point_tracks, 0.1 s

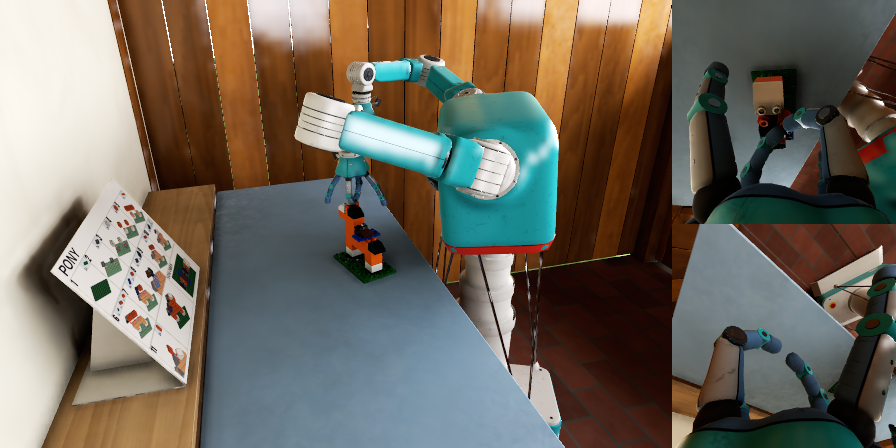R 88 -277 1622, 5 90 43, 8 43 -90, 11, tips 0 -13 111, 96 0 108, 0 12 111, -92 0 112. L 50 -59 1267, 10 90 43, 33 -44 84, 4, tips 0 8 112, 76 0 122, 0 -9 112, -76 0 122. Base. Camera 651, -5 -90 -43
0: (360.7, 102.6, 1.570)
1: (361.0, 137.8, 1.636)
2: (362.3, 140.4, 1.608)
3: (0.000, -0.013, 0.111)
4: (0.096, 0.000, 0.108)
5: (0.000, 0.012, 0.111)
6: (-0.092, 0.000, 0.112)
10: (350.3, 155.7, 1.216)
11: (355.7, 198.4, 1.277)
12: (353.0, 202.0, 1.257)
13: (0.000, 0.008, 0.112)
14: (0.076, 0.000, 0.122)
15: (0.000, -0.009, 0.112)
16: (-0.076, 0.000, 0.122)
base: (0.000, 0.000, 0.000)

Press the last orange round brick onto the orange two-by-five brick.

5: (0.000, 0.013, 0.111)
6: (-0.095, 0.000, 0.109)
10: (349.2, 155.9, 1.214)
11: (354.5, 198.8, 1.274)
12: (352.2, 201.9, 1.257)
13: (0.000, -0.002, 0.104)
15: (0.000, 0.006, 0.101)
16: (-0.075, 0.000, 0.122)
base: (0.000, 0.000, 0.001)
